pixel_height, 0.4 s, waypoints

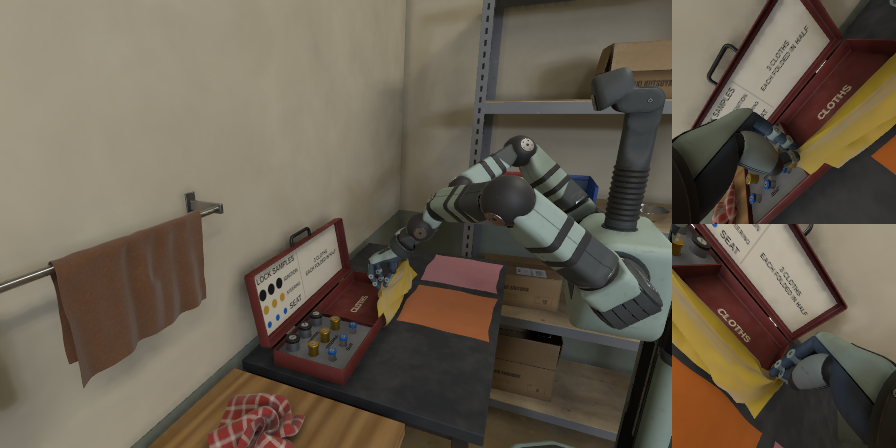R 201 473 1136, -3 100 1, -91 -3 42, 0, tips 7 43 101, 17 35 103, 3 57 104, -11 43 102. L 114 476 965, -2 100 1, 91 2 -42, 0, tips 11 -28 103, 17 -38 104, 4 -43 104, -11 -39 103. Base. Camera 616, -1 30 95, 100 2 0

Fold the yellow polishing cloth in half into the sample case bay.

R393260123499501496501t507511494i498491495m500497499r500500500 L370286121500500500501t504475488i498515492m500505498r501501499 B500500500
